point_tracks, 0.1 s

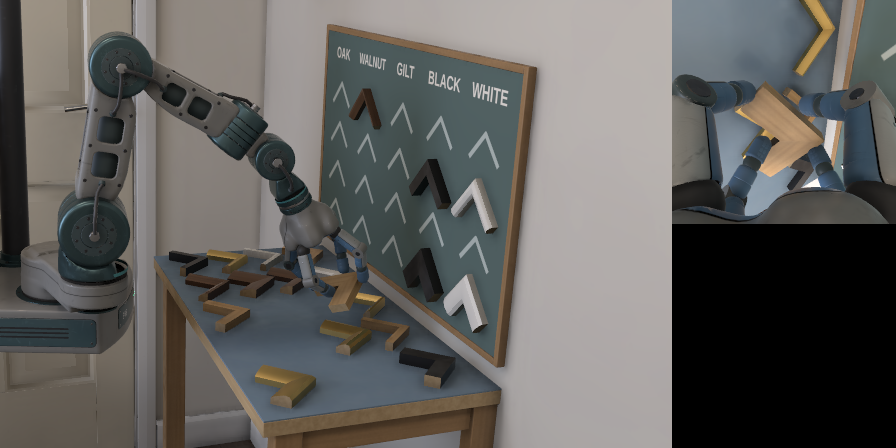R 0 98 1677, 42 81 41, 83 -17 -53, 84, tips 0 -51 157, 34 0 154, 0 53 158, -33 0 154. Base. Camera 641, 5 -96 -27
0: (306.2, 223.3, 1.628)
1: (311.1, 281.3, 1.704)
2: (359.6, 273.4, 1.650)
3: (0.000, -0.051, 0.157)
4: (0.034, 0.000, 0.154)
5: (0.000, 0.053, 0.158)
6: (-0.033, 0.000, 0.154)
base: (0.000, 0.000, 0.000)

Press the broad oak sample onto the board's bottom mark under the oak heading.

0: (297.3, 218.6, 1.677)
1: (313.3, 271.5, 1.754)
2: (351.8, 261.2, 1.703)
3: (0.000, -0.038, 0.155)
5: (0.000, 0.033, 0.154)
